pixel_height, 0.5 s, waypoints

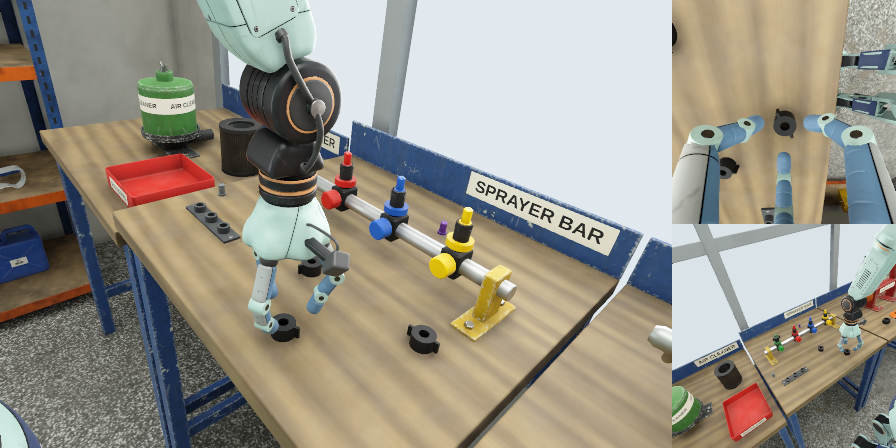R -36 346 396, 0 100 0, -99 0 -13, 52, tips 0 -34 147, 29 17 147, -29 17 147. Base. Camera 395, 4 50 87, 100 -8 0

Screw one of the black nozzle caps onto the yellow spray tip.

R285320022500501500489t500506499i493496498m507496498 B500500500
